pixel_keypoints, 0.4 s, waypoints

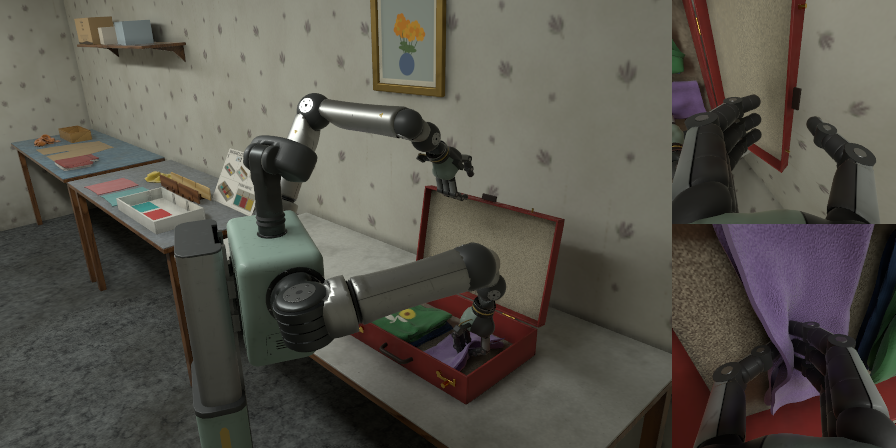R 375 355 1546, -11 83 54, -63 -48 61, 7, tips 0 -11 143, 23 11 146, 0 14 146, -23 9 146. L 363 -116 1564, 57 46 68, 52 -85 14, 53, tips 0 36 145, 23 -35 146, 0 -35 147, -23 -35 147. Base. Camera 949, -6 -93 -36

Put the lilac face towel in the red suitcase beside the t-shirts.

R639624499633677498627672495t500500501i500499500m500497499r500501500 L607404500631424500620452500t500500500i500500501m500500500r500500500 B500500500
